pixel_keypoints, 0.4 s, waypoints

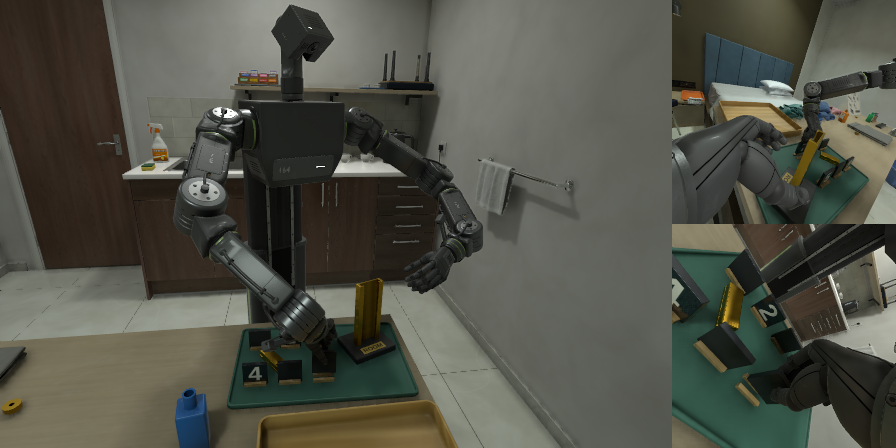R -27 287 775, 32 89 34, -8 -33 94, 4, tips 13 31 105, 20 47 106, 5 47 105, -8 34 50, -18 34 44. L 180 124 879, -86 45 22, 12 -25 96, 60, tips 13 -3 104, 18 -76 106, 3 -75 105, -10 -76 102, -24 -78 91. Base. Camera 598, 2 -94 -34

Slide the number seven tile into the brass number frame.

R479567524488652481492648472t502515495i499493498m499493497r500501499l500500499 L617542500570565504573584495t500500500i500500500m500501500r500500500l500500500 B500500500
